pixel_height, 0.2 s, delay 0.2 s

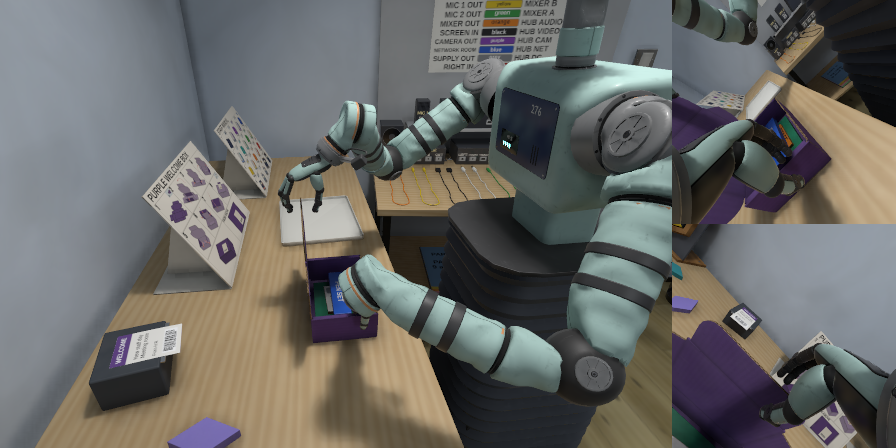R -77 341 696, -10 99 -1, -99 -11 -11, 39, tips 13 12 105, 18 64 106, 3 63 105. L 42 515 556, -1 100 9, 11 9 -99, 26, tips 12 -19 105, 17 -59 105, 4 -58 104. Base. Camera 590, -1 48 88, 100 2 0

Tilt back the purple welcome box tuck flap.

R301208245500500500485t500507500i500490500m500492500 L361317072499500500501t500500500i500500500m500499502 B500500500
